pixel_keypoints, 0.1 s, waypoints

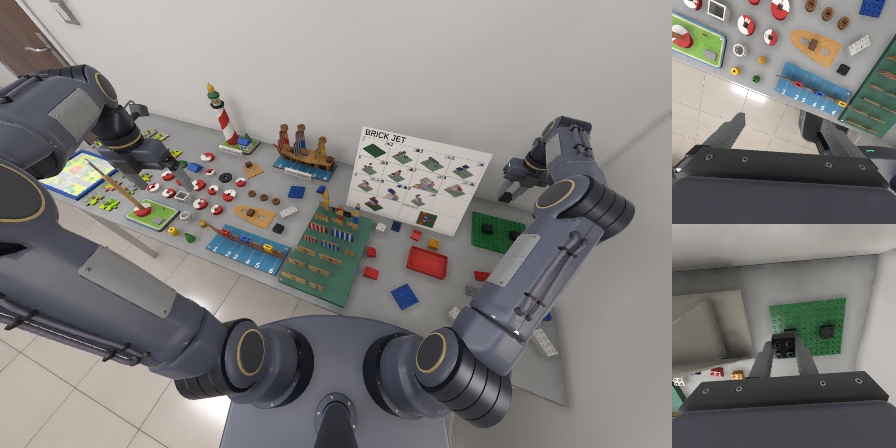R 565 -98 738, 0 56 83, 94 29 -19, 31. L -428 -97 560, 0 57 82, 100 5 -3, 110. Base. Camera 716, 0 -56 -83

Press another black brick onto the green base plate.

R688434568661470555667472563 L293380500 B500500501
